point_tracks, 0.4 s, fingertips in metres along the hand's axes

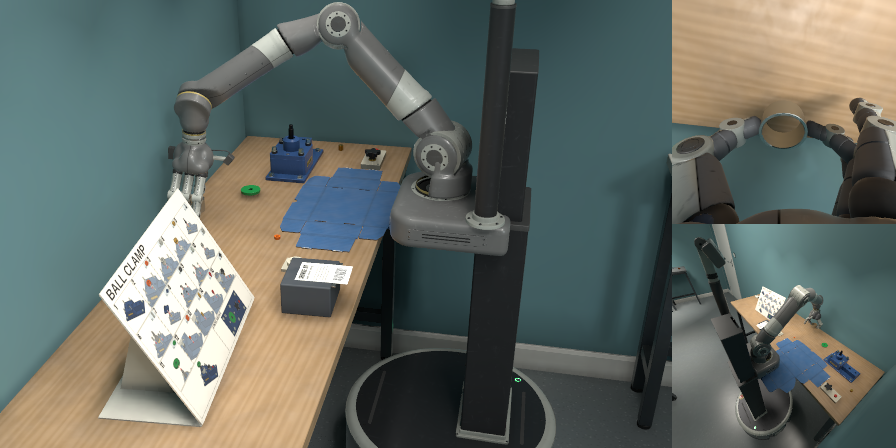R -371 -52 2065, -9 88 46, -12 45 -88, 53, tips 0 -40 165, 30 95 177, 0 36 165, -30 94 176. Base. Camera 953, -1 -89 -45
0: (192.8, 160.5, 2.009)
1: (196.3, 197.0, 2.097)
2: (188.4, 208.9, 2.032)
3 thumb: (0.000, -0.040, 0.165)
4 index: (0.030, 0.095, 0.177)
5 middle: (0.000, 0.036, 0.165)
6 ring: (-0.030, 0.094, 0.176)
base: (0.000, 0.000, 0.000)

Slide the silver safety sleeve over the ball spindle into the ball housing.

0: (212.3, 139.6, 2.052)
1: (214.3, 177.3, 2.133)
2: (208.4, 186.1, 2.082)
3 thumb: (0.000, -0.030, 0.162)
4 index: (0.030, 0.094, 0.177)
5 middle: (0.000, 0.021, 0.160)
